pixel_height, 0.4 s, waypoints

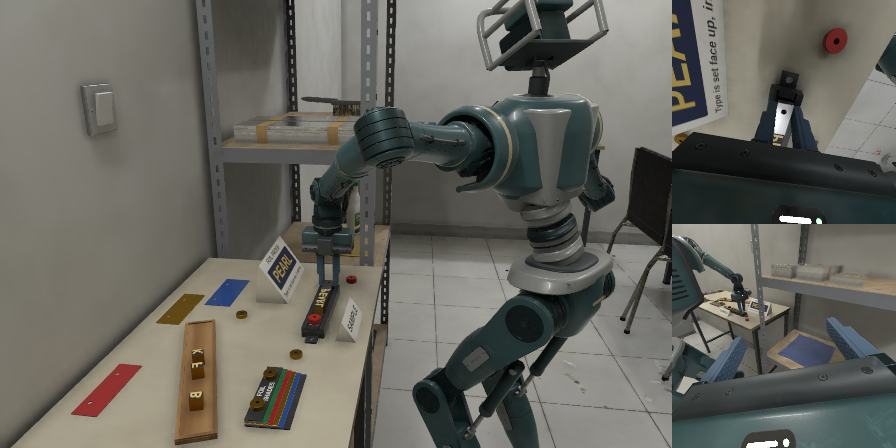R 484 248 1648, -91 7 -41, -42 -26 87, 110. L -21 490 1084, 0 100 0, 99 0 -16, 21. Base. Camera 534, 0 31 95, 100 1 0

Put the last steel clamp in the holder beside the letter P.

R488134285 L327279043500500500489 B500500500
